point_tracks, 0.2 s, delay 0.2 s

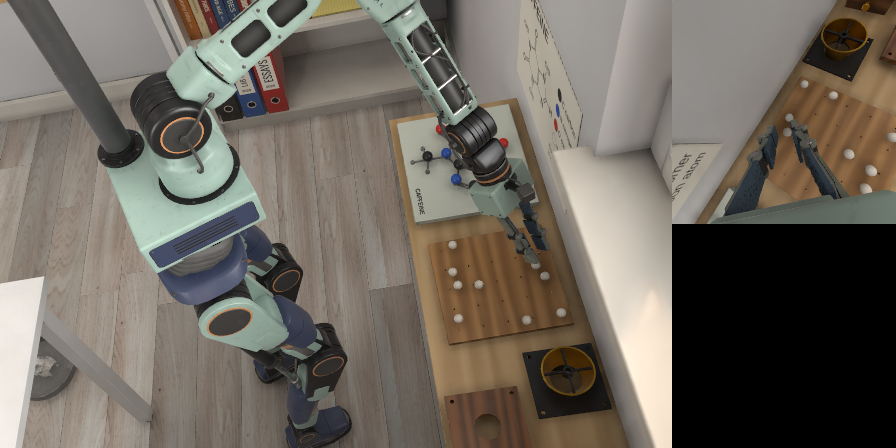R 371 43 1355, 51 72 47, -64 69 -35, 24. Base. Camera 1260, -16 -56 -81
0: (507.5, 199.2, 1.298)
1: (539.6, 237.9, 1.363)
2: (526.7, 254.4, 1.347)
base: (0.000, 0.000, 0.000)

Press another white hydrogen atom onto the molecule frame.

0: (509.5, 204.1, 1.301)
1: (541.5, 242.2, 1.366)
2: (528.8, 258.9, 1.351)
